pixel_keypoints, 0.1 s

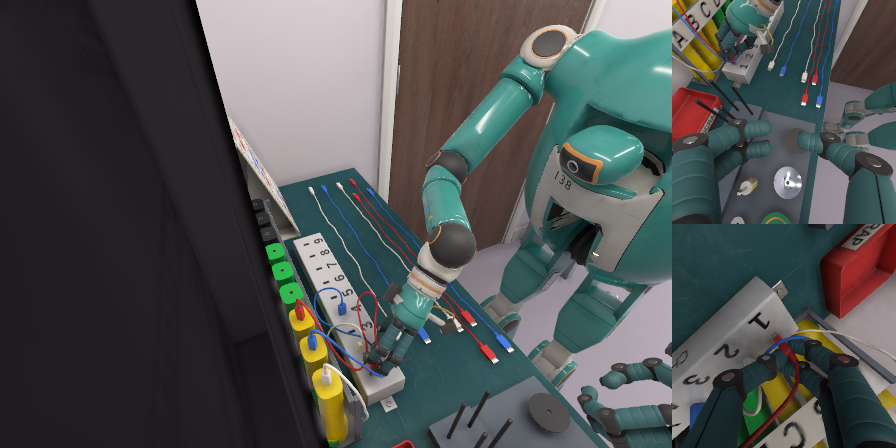R 65 231 582, -51 84 18, -5 17 -98, 0, tips 0 -4 144, 12 12 147, -12 -1 143. L 327 210 430, -39 24 89, 81 -38 45, 23, tips 0 21 130, 12 -20 131, -12 -20 131. Base. Camera 633, -4 -76 -65

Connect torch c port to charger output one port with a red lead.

R574618507536696508536706508t500525483i500473487m500486492 L875782500764730502747763498t500500500i500500500m500499500 B500500500
